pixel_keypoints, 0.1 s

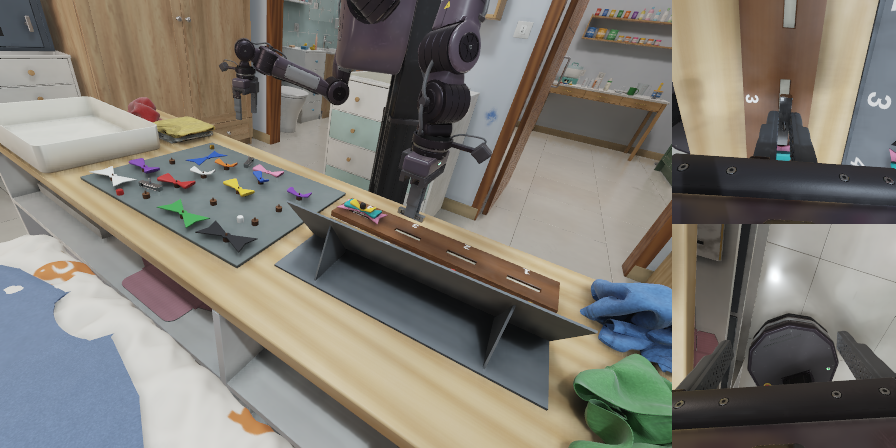R -333 -414 1193, -12 84 53, 23 -50 84, 110. L 155 -29 646, -12 84 53, -57 38 -73, 11. Base. Camera 1157, 12 -84 -53

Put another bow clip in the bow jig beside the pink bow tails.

R409281501 L593393496575481500579475493 B500500500
